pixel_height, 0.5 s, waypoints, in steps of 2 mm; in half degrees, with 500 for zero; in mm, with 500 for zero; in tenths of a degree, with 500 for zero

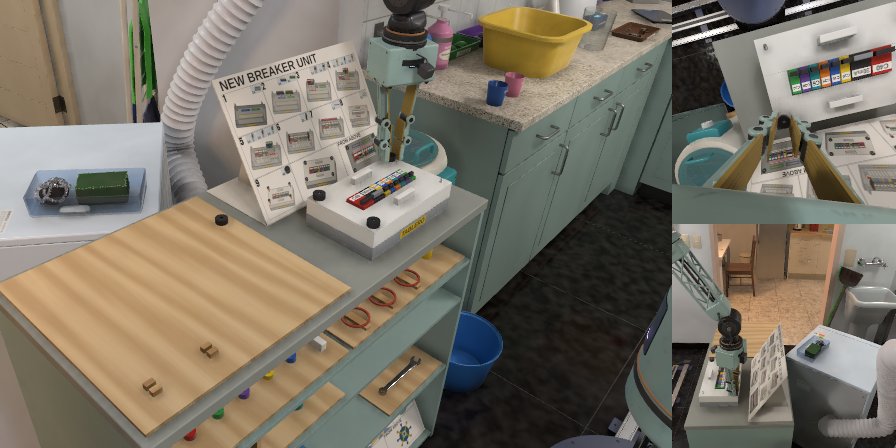R 156 582 1190, 0 100 0, -89 0 -47, 24. Base. Camera 1511, 3 55 83, 100 -6 0

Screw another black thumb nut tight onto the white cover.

R390148465500592500489 B500500500
